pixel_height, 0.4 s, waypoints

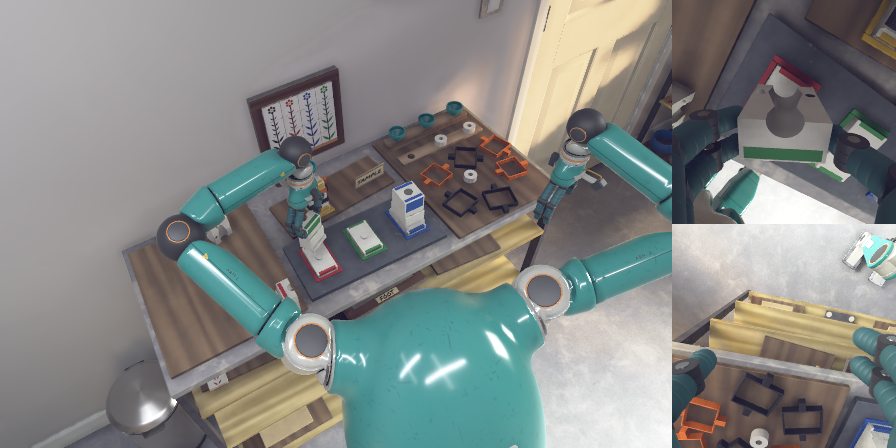R 454 935 807, 0 100 1, -73 1 -68, 99, tips 0 -59 145, 12 57 147, -12 57 147. L -147 962 809, 0 100 -1, 54 1 84, 52, tips 0 35 145, 12 -34 146, -12 -35 147. Base. Camera 1117, -6 77 64, 100 8 0

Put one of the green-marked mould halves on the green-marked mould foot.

R555202182500500500501t500500500i500500500m500500500 L352213152500552499485t500468489i500525494m500525494 B500500500
